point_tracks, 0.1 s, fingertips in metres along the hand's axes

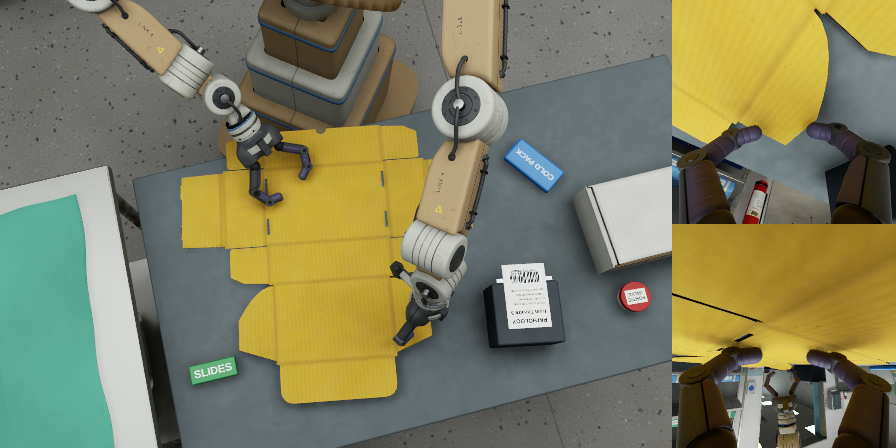R -84 -66 1329, 53 70 48, 73 -66 16, 46, tips 0 -31 130, 0 32 131. L 155 184 1245, 0 46 89, 71 -62 33, 47, tips 0 32 132, 0 -31 131. Base. Camera 1280, 0 -24 -97
0: (256.3, 142.5, 1.271)
1: (279.4, 200.1, 1.323)
2: (304.5, 178.1, 1.334)
3 thumb: (0.000, -0.031, 0.130)
4 index: (0.000, 0.032, 0.131)
10: (428.0, 299.9, 1.138)
11: (431.8, 311.2, 1.256)
12: (407.3, 335.8, 1.234)
13 thumb: (0.000, 0.032, 0.132)
14 index: (0.000, -0.031, 0.131)
base: (0.000, 0.000, 0.000)

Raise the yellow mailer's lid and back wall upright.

0: (257.4, 143.0, 1.280)
1: (278.6, 201.5, 1.333)
2: (306.7, 176.6, 1.345)
3 thumb: (0.000, -0.033, 0.132)
4 index: (0.000, 0.040, 0.134)
10: (427.4, 298.8, 1.138)
11: (430.3, 311.1, 1.255)
12: (406.7, 334.8, 1.234)
13 thumb: (0.000, 0.029, 0.131)
14 index: (0.000, -0.031, 0.130)
